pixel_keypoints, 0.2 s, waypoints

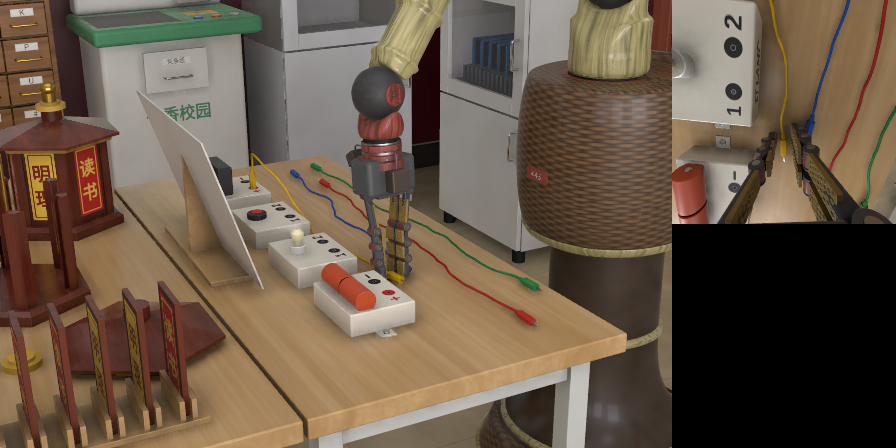R 85 65 1565, 8 96 27, 83 -21 52, 22. Camera 1407, -3 -94 -35

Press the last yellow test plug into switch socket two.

R547453500547563504557558497
